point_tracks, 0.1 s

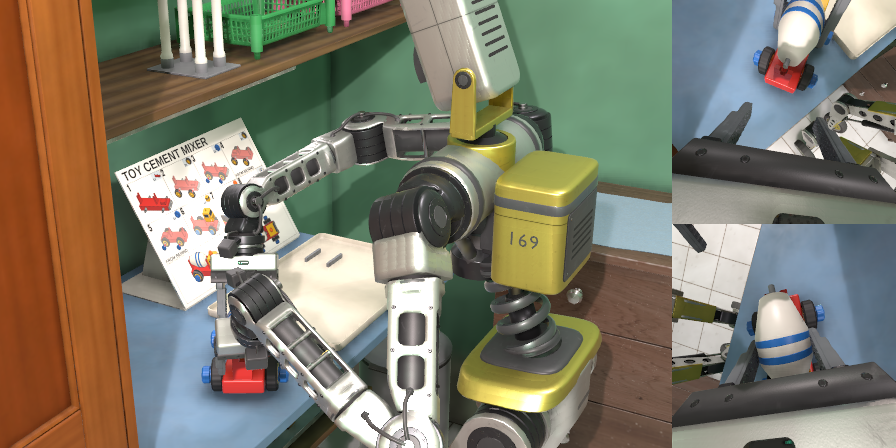R -153 171 1697, 1 100 1, -100 1 1, 64. L -129 216 1553, -9 53 85, 99 -7 15, 86. Base. Camera 913, -1 -92 -38
0: (243.6, 253.0, 1.696)
1: (269.6, 323.5, 1.696)
2: (219.8, 324.1, 1.697)
10: (253.5, 328.4, 1.451)
11: (285.7, 359.2, 1.561)
12: (217.7, 365.5, 1.545)
base: (0.000, 0.000, 0.000)

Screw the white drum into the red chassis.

0: (243.9, 257.9, 1.699)
1: (266.9, 328.2, 1.700)
2: (223.1, 328.8, 1.701)
